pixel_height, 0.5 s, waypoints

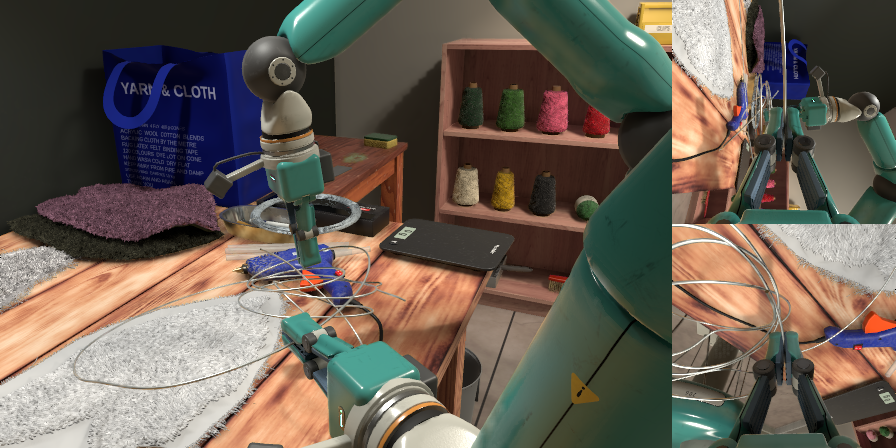R -43 302 653, 12 99 1, -40 4 92, 0. L -37 270 417, -52 0 85, 0 -100 0, 0. Camera 446, -1 37 93, 100 2 0

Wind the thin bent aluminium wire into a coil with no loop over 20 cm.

R307252145500500500515 L300333177500500500499
